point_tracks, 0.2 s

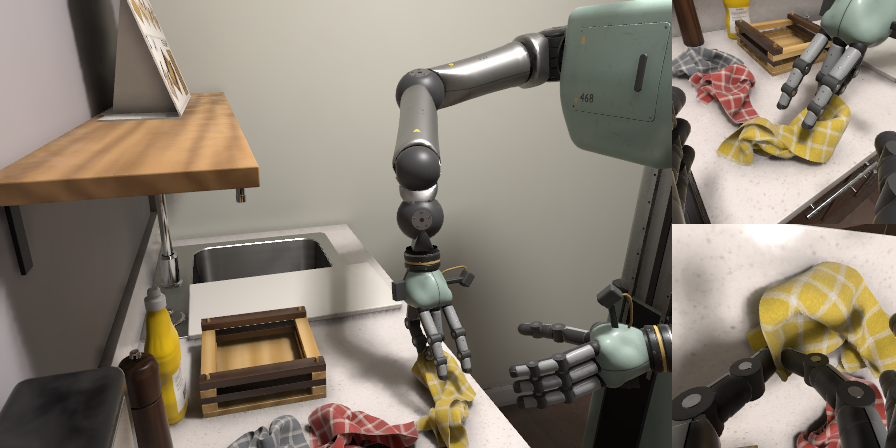R 156 218 835, 8 99 15, 39 11 -92, 0, tips 0 -13 146, 23 78 145, 0 4 147, -23 78 145. L 273 187 692, -88 17 44, 37 -31 88, 126, tips 0 76 145, 23 -74 147, 0 -74 147, -23 -74 147. Base. Camera 1465, -1 -94 -33
0: (422.4, 282.2, 0.818)
1: (422.5, 347.6, 0.845)
2: (429.0, 351.6, 0.826)
3: (0.000, -0.013, 0.146)
4: (0.023, 0.078, 0.145)
5: (0.000, 0.004, 0.147)
6: (-0.023, 0.078, 0.145)
10: (622.2, 349.4, 0.640)
11: (527.5, 328.8, 0.756)
12: (524.8, 384.9, 0.628)
13: (0.000, 0.076, 0.145)
14: (0.023, -0.074, 0.147)
15: (0.000, -0.074, 0.147)
16: (-0.023, -0.074, 0.147)
base: (0.000, 0.000, 0.000)

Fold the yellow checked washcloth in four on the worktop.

0: (421.2, 268.3, 0.824)
1: (422.5, 335.4, 0.844)
2: (428.4, 338.6, 0.825)
3: (0.000, 0.017, 0.128)
5: (0.000, -0.037, 0.115)
10: (622.0, 349.0, 0.641)
11: (527.4, 328.6, 0.757)
12: (524.7, 384.5, 0.629)
base: (0.000, 0.000, -0.001)
